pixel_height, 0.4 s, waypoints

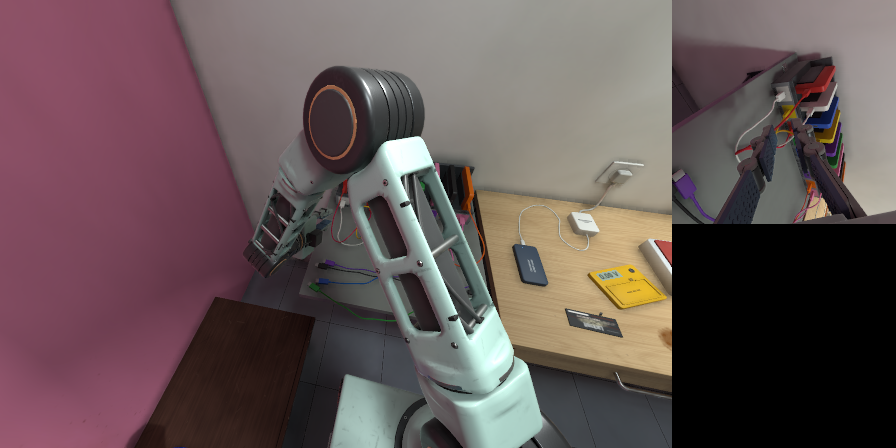R -29 577 519, 39 48 79, 11 -87 48, 23. Base. Camera 697, 0 76 65, 100 0 0

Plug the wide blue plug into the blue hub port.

R325232113471479537500 B500500500
